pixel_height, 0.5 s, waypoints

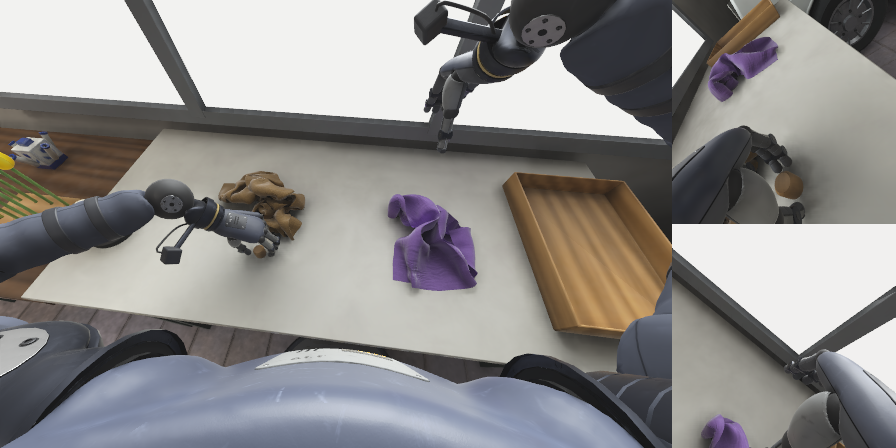R 185 253 373, 0 100 0, 6 0 100, 96, tips 15 -12 123, 21 106 124, 4 106 125, -13 107 122, -28 104 102. L -195 516 242, 1 100 -1, -100 1 -5, 42, tips 15 -19 124, 23 -75 125, 6 -76 125, -10 -40 66, -21 -39 59. Base. Head 3 58. Camera 534, 0 85 53, 100 0 0

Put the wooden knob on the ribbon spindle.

R436124282 L258250018501499500484t500493500i500508500m500510500r500500500l501500500
